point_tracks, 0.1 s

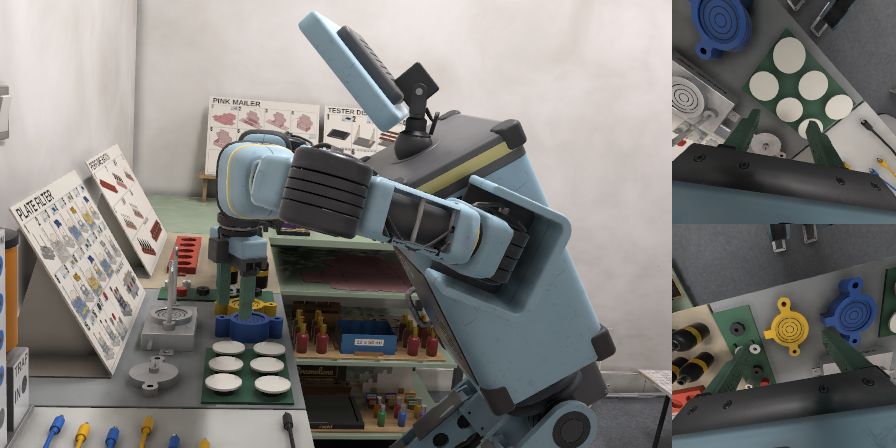R -170 76 1404, -8 98 20, 15 21 -97, 101. L -168 132 1122, -9 98 20, 60 21 -77, 65. Base. Camera 484, 9 -98 -20
0: (255.8, 202.4, 1.381)
1: (251.7, 252.4, 1.463)
2: (253.5, 267.6, 1.346)
10: (237.2, 232.5, 1.099)
11: (245.7, 311.4, 1.090)
12: (220.9, 295.8, 1.155)
base: (0.000, 0.000, 0.000)

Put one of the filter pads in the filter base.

0: (255.7, 215.3, 1.339)
1: (251.3, 266.0, 1.421)
2: (253.6, 282.9, 1.304)
10: (234.1, 260.1, 1.092)
11: (245.2, 339.3, 1.086)
12: (215.4, 322.9, 1.145)
